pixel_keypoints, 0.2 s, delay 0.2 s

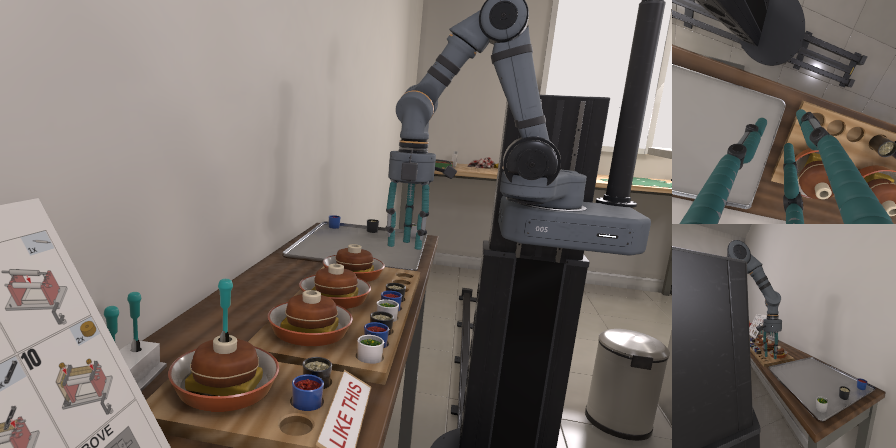R 158 37 1142, -5 98 21, 73 18 -66, 54. Base. Camera 359, 5 -97 -22

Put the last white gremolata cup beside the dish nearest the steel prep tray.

R575437583559504580584512584
